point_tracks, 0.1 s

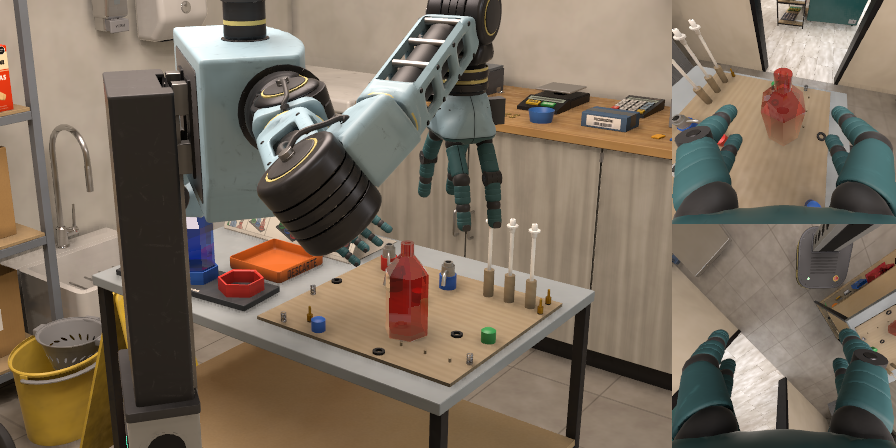R 146 -27 1142, 1 94 33, -26 -32 91, 112, tips 19 -66 131, 19 66 131, -19 66 131, -19 -66 131. L 67 38 1861, 78 61 -16, -41 31 -86, 98, tips 18 58 131, 19 -57 131, -19 -57 131, -19 57 131. Base. Camera 839, -1 -94 -33
0: (460.2, 101.2, 1.103)
1: (478.7, 217.3, 1.082)
2: (437.2, 184.6, 1.202)
3: (0.019, -0.066, 0.131)
4: (0.019, 0.066, 0.131)
5: (-0.019, 0.066, 0.131)
6: (-0.019, -0.066, 0.131)
10: (321.5, 205.3, 1.880)
11: (357.3, 252.8, 1.810)
12: (380.7, 233.0, 1.912)
13: (0.018, 0.058, 0.131)
14: (0.019, -0.057, 0.131)
15: (-0.019, -0.057, 0.131)
16: (-0.019, 0.057, 0.131)
base: (0.000, 0.000, 0.000)

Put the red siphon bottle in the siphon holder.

0: (460.3, 101.2, 1.103)
1: (478.8, 217.4, 1.082)
2: (437.3, 184.7, 1.202)
10: (333.7, 218.7, 1.878)
11: (370.4, 266.7, 1.809)
12: (392.6, 246.0, 1.911)
16: (-0.019, 0.058, 0.131)
